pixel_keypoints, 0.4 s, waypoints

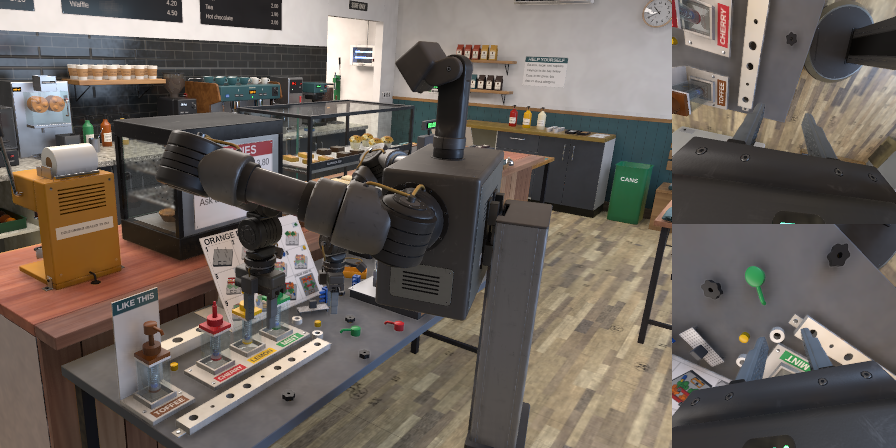R -11 251 1717, -4 96 29, 16 29 -94, 47. L -172 215 1276, -4 96 29, 82 20 -54, 53. Base. Camera 856, 3 -96 -29

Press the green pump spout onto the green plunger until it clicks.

R521588537517634535522648537 L424566500 B500500500
